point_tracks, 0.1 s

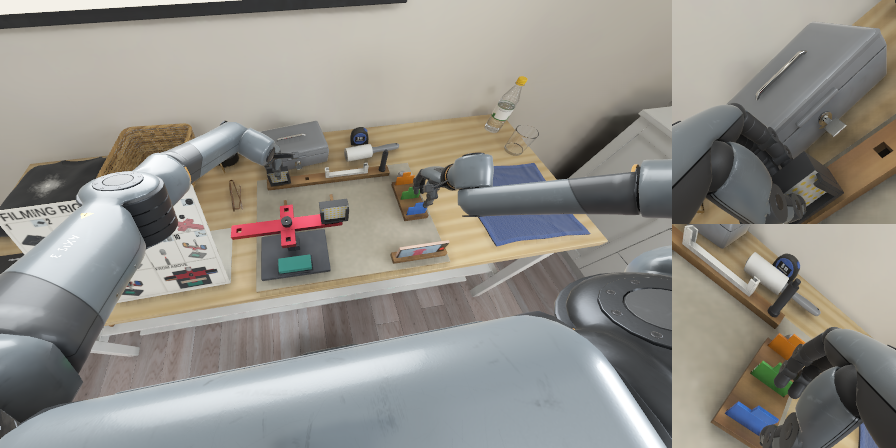R 263 -83 751, 0 58 82, -16 -80 57, 38, tips 17 19 124, 26 74 124, 6 74 125, -13 40 66. L -198 -182 848, -1 52 85, 16 84 -51, 20, tips 17 -25 124, 25 -62 125, 6 -61 126, -13 -40 67. Base. Head -10 58. Camera 704, 0 -53 -85
0: (434.7, 165.3, 0.653)
1: (425.3, 202.9, 0.734)
2: (418.3, 188.7, 0.767)
3: (0.017, 0.019, 0.124)
4: (0.026, 0.074, 0.124)
5: (0.006, 0.074, 0.125)
6: (-0.013, 0.040, 0.066)
10: (269.4, 141.8, 0.746)
11: (277.4, 174.1, 0.838)
12: (276.9, 165.6, 0.859)
13: (0.017, -0.025, 0.124)
14: (0.025, -0.062, 0.125)
15: (0.006, -0.061, 0.126)
16: (-0.013, -0.040, 0.067)
base: (0.000, 0.000, 0.000)
head: (-0.175, 1.017)

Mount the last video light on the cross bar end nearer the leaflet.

4: (0.026, 0.074, 0.125)
5: (0.006, 0.073, 0.124)
6: (-0.013, 0.041, 0.066)
10: (268.8, 139.4, 0.739)
11: (276.8, 170.3, 0.836)
12: (276.5, 165.7, 0.847)
13: (0.020, -0.056, 0.113)
14: (0.023, -0.045, 0.119)
15: (0.006, -0.050, 0.118)
16: (-0.013, -0.040, 0.064)
head: (-0.175, 1.015)
